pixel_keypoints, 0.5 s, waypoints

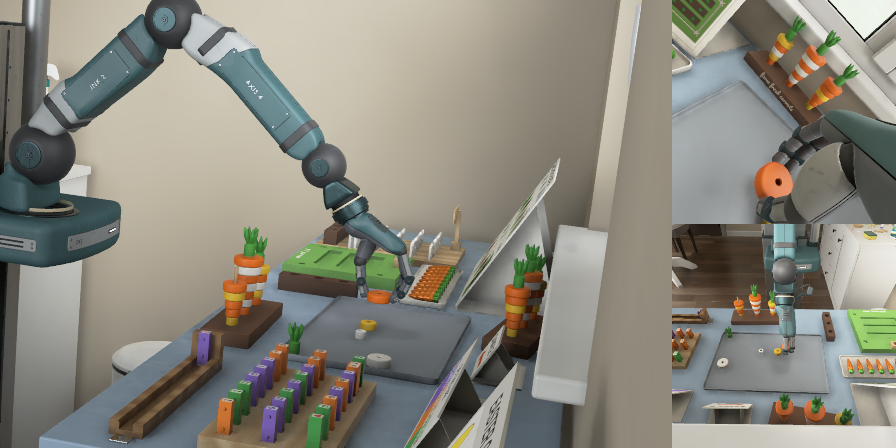R 75 116 1919, -9 98 18, 97 12 -19, 36, tips 15 22 125, 24 72 125, 6 73 125. Base. Camera 515, 10 -98 -18

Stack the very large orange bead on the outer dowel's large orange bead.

R473409440455515443477522439t501514497i499494499m500494499
